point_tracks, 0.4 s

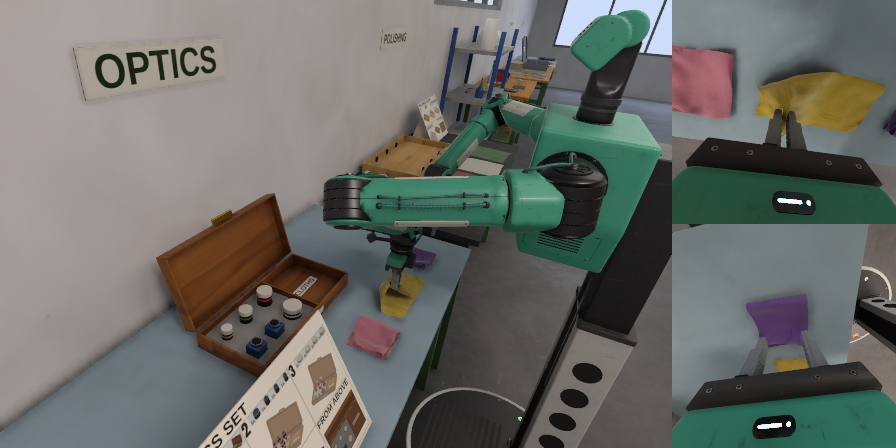R 326 21 1478, -10 90 43, 89 28 -37, 50. L 182 181 1234, -6 87 48, 46 -40 79, 8. Base. Camera 829, 6 -87 -48
0: (431.0, 198.5, 1.427)
1: (415.1, 226.2, 1.491)
2: (433.6, 231.6, 1.465)
10: (399.9, 249.1, 1.177)
11: (396.2, 279.9, 1.245)
12: (393.1, 284.6, 1.223)
base: (0.000, 0.000, 0.000)

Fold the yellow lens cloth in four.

0: (430.8, 198.6, 1.427)
1: (415.0, 226.3, 1.491)
2: (433.5, 231.6, 1.465)
10: (395.5, 267.3, 1.194)
11: (391.9, 296.9, 1.262)
12: (389.1, 301.3, 1.242)
